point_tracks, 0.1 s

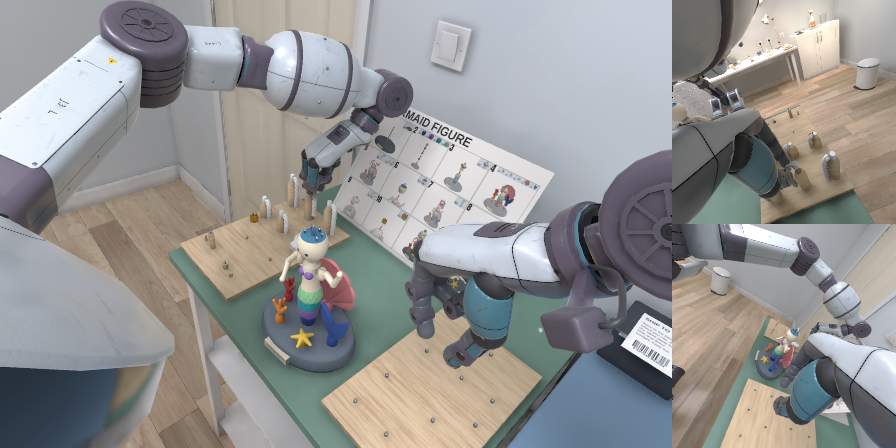R 108 114 422, -7 80 60, -52 -55 66, 7, tips 21 39 153, 24 78 155, 9 54 93. L -45 -83 928, -23 68 70, 71 -37 59, 0, tips 21 -44 152, 25 -69 155, 9 -54 85. Camera 609, 8 -79 -60
0: (473.3, 245.4, 0.350)
1: (450.1, 345.2, 0.413)
2: (432.0, 326.2, 0.431)
3: (0.021, 0.039, 0.153)
4: (0.024, 0.078, 0.155)
5: (0.009, 0.054, 0.093)
10: (326.1, 142.1, 0.844)
11: (318.0, 184.3, 0.934)
12: (311.4, 187.2, 0.922)
13: (0.021, -0.044, 0.152)
14: (0.025, -0.069, 0.155)
15: (0.009, -0.054, 0.085)

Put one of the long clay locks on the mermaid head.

0: (473.1, 245.7, 0.349)
1: (449.8, 345.3, 0.413)
2: (432.0, 326.6, 0.430)
3: (0.022, 0.039, 0.153)
5: (0.009, 0.054, 0.092)
10: (326.3, 133.8, 0.813)
11: (316.4, 178.8, 0.901)
12: (310.2, 182.1, 0.888)
13: (0.022, -0.052, 0.150)
14: (0.026, -0.061, 0.152)
15: (0.009, -0.054, 0.082)
